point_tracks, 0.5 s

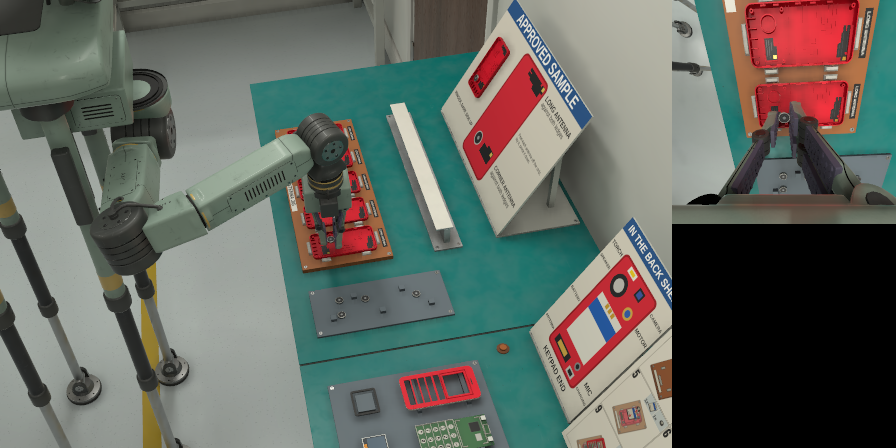R -11 21 1634, 5 67 74, 99 -13 5, 13. Base. Camera 1203, -5 -72 -70
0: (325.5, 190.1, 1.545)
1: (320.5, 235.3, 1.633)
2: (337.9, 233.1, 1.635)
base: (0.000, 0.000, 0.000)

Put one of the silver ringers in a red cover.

0: (317.6, 188.9, 1.567)
1: (313.4, 232.3, 1.657)
2: (328.4, 229.9, 1.659)
